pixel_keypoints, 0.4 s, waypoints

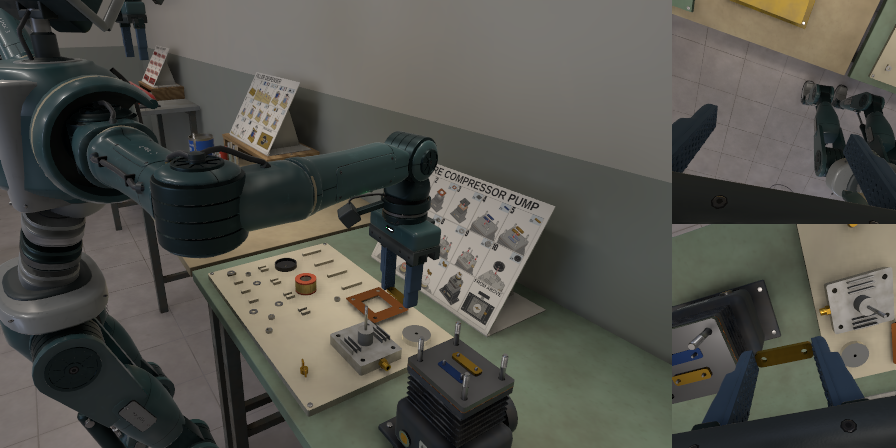R 96 100 727, -1 91 40, -48 -36 80, 47. L -516 -440 1236, 0 92 40, 60 32 -73, 110. Base. Camera 605, 0 -92 -40

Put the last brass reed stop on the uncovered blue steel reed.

R617521374623660380593624384 L293169500 B500500500
